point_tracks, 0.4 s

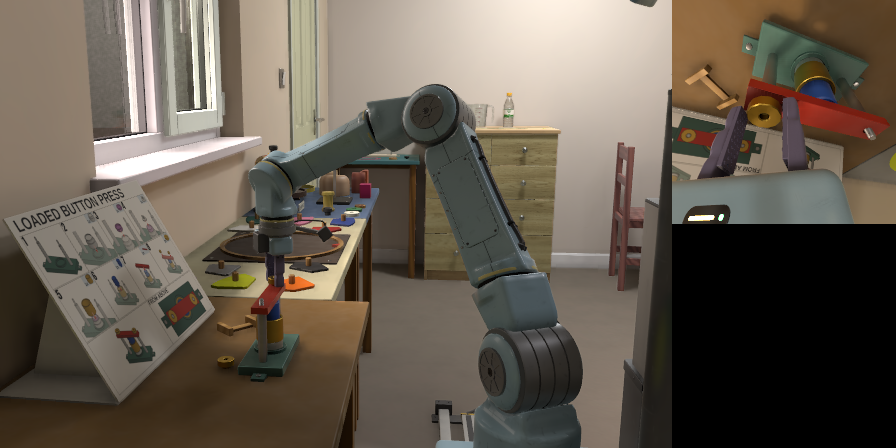R -109 105 1302, 0 98 19, 42 17 -89, 37. Camera 491, -1 -98 -19
0: (275.9, 216.3, 1.279)
1: (272.1, 275.1, 1.327)
2: (282.6, 282.4, 1.277)

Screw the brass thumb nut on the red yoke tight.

0: (281.9, 215.4, 1.290)
1: (269.3, 276.1, 1.321)
2: (297.1, 278.3, 1.305)
